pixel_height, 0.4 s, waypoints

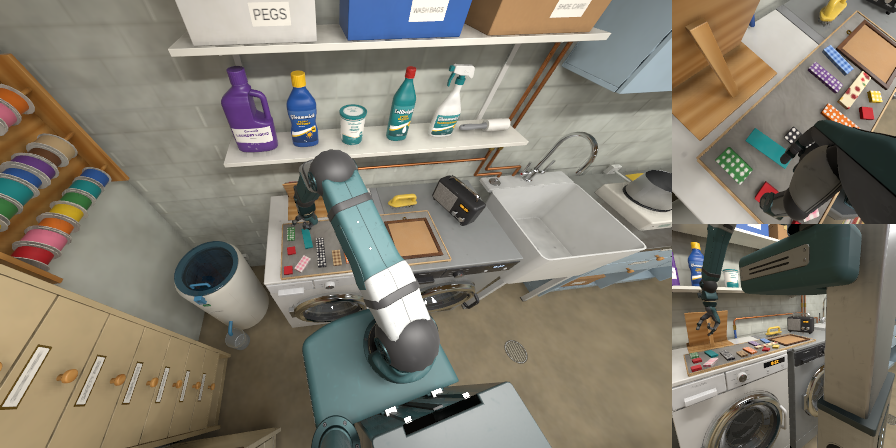R -162 801 602, -65 76 2, 75 63 19, 29, tips 15 17 124, 15 78 126, 7 44 74. Base. Camera 958, 0 79 61, 100 0 0

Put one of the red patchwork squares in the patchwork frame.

R295231143520453500500t500500500i500500500m500500500 B500500500
